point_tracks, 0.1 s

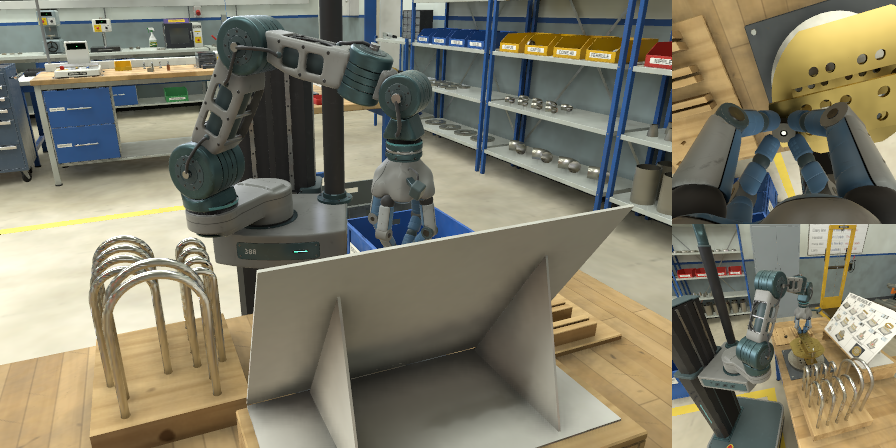R 114 38 946, 2 93 38, -78 -22 59, 20, tips 0 -19 157, 19 0 157, 0 20 158, -20 0 157. Base. Camera 561, -2 -93 -37
0: (402.2, 179.2, 0.901)
1: (410.0, 247.6, 0.934)
2: (390.6, 242.0, 0.958)
3: (0.000, -0.019, 0.157)
4: (0.019, 0.000, 0.157)
5: (0.000, 0.020, 0.158)
6: (-0.020, 0.000, 0.157)
base: (0.000, 0.000, 0.000)

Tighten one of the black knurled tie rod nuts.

0: (402.1, 179.2, 0.901)
1: (406.0, 246.6, 0.938)
2: (394.4, 242.8, 0.954)
3: (0.000, -0.009, 0.153)
4: (0.007, 0.000, 0.151)
5: (0.000, 0.004, 0.150)
6: (-0.006, 0.000, 0.151)
